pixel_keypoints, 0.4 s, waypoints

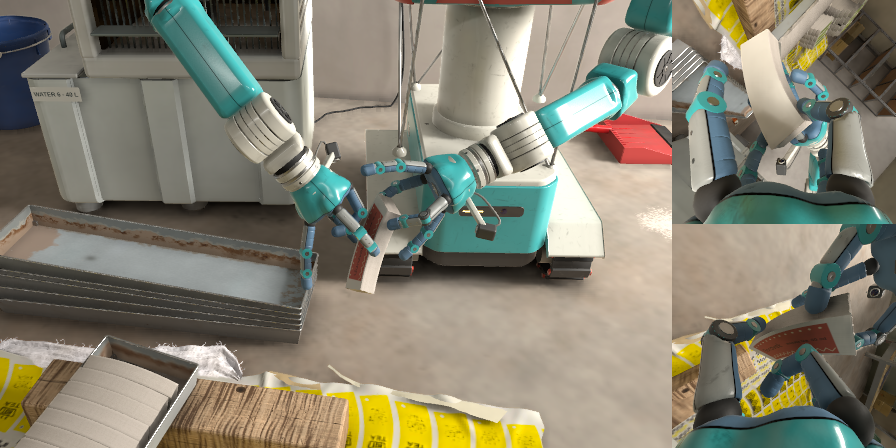R 37 25 863, 62 69 37, 31 21 -93, 56, tips 0 -35 123, -17 0 79, 0 35 124, -97 0 108. L 71 -14 856, -88 47 -3, 27 46 -85, 43, tips 0 28 122, 76 0 122, 0 -29 122, -76 0 122. Camera 767, 0 -83 -55

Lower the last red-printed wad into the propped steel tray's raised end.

R465407516511492511515522518t500500500i500500500m500500500r500500500 L625424499558503517542464482t500475488i499500500m500535481r500500500
